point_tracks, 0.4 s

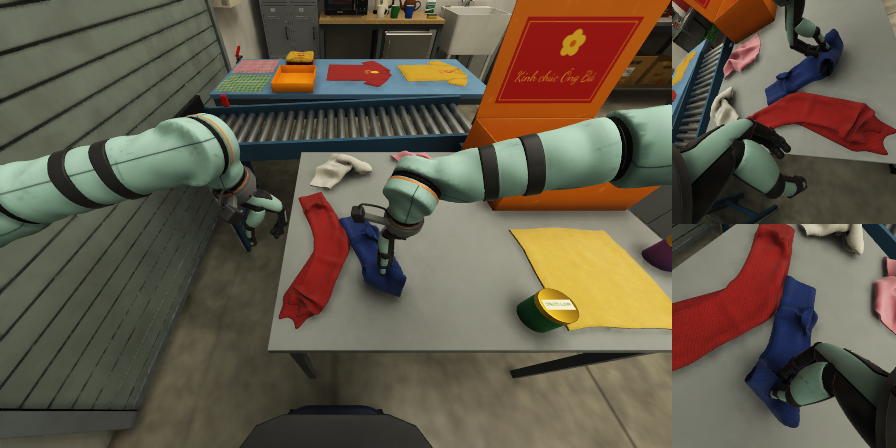R 97 93 464, -11 97 24, 15 -22 96, 1, tips 13 33 105, 18 47 106, 1 46 105. L -139 25 442, -24 79 57, -67 29 -69, 36, tips 13 -15 105, 18 -63 105, 4 -64 105. Base. Head 0 36. Camera 476, 0 -64 -77
0: (391.8, 211.0, 0.436)
1: (382.1, 270.0, 0.454)
2: (381.6, 265.9, 0.474)
3: (0.013, 0.033, 0.105)
4: (0.018, 0.047, 0.106)
5: (0.001, 0.046, 0.105)
10: (268.8, 180.9, 0.374)
11: (251.1, 240.4, 0.423)
12: (276.2, 231.1, 0.461)
13: (0.013, -0.015, 0.105)
14: (0.018, -0.063, 0.105)
15: (0.004, -0.064, 0.105)
base: (0.000, 0.000, 0.000)
head: (0.001, 0.621)

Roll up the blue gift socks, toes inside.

0: (385.0, 204.6, 0.474)
1: (381.9, 262.0, 0.469)
2: (380.4, 260.1, 0.489)
3: (0.019, 0.072, 0.079)
4: (0.016, 0.021, 0.090)
5: (0.004, 0.033, 0.098)
10: (268.9, 180.9, 0.374)
11: (251.1, 240.4, 0.423)
12: (276.3, 231.1, 0.461)
13: (0.013, -0.015, 0.104)
14: (0.018, -0.064, 0.105)
15: (0.003, -0.064, 0.105)
